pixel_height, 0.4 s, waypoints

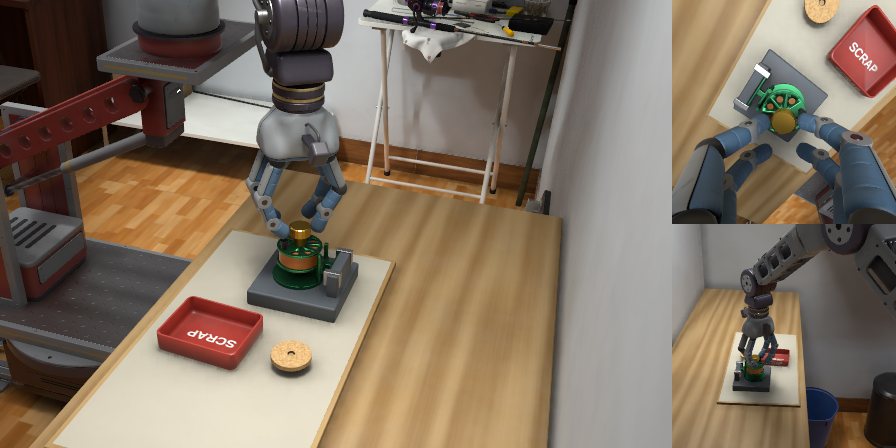R -31 455 786, 0 100 0, -94 0 -35, 28, tips 18 -22 147, 18 22 147, -18 22 146, -18 -22 146. Base. Camera 561, 2 51 86, 100 -4 0

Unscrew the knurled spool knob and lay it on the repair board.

R308217107500612500499t500500500i500500500m500499500r500501500
